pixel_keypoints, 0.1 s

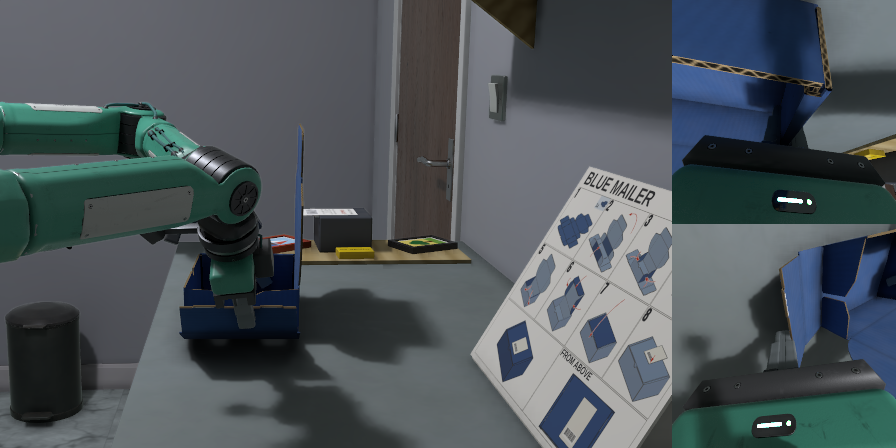R -113 117 1079, 7 77 64, -6 -63 77, 0. L -122 92 1451, 51 84 18, -7 -17 98, 9. Base. Camera 1255, 2 -98 -19

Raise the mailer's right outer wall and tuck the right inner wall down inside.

R392509511413619514413602514 L390491499427577497428582503 B500500500
